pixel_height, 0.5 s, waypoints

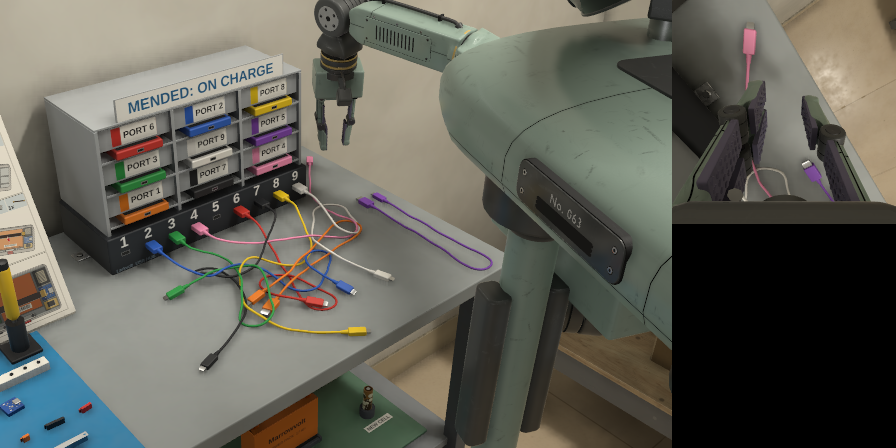R 13 654 1389, -3 99 16, 99 0 15, 30. Base. Camera 737, 1 52 85, 100 -2 0

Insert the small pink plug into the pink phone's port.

R314134065502506500500 B500500500
